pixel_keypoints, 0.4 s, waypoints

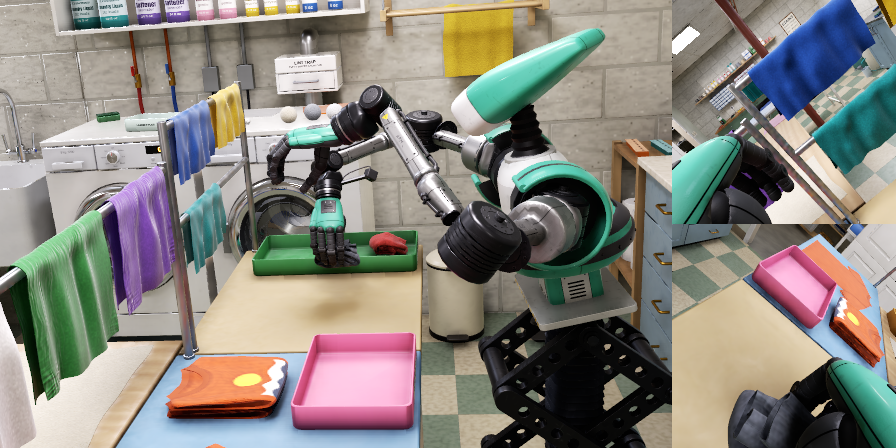R 5 78 1764, 8 96 28, -4 29 -96, 15, tips 15 28 124, 21 57 126, 4 60 125, -12 53 122, -27 54 109. L -80 -79 1438, -34 87 37, 91 40 -11, 33, tips 15 -23 125, 21 -71 126, 4 -71 125, -13 -72 122, -27 -73 109. Base. Camera 675, -8 -95 -29

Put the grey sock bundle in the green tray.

R531442570534510566534516571t499501500i500500499m500500500r500500500l500500500 L477346500470444500442425500t500500500i500500500m500500500r500500500l500500500 B500500500
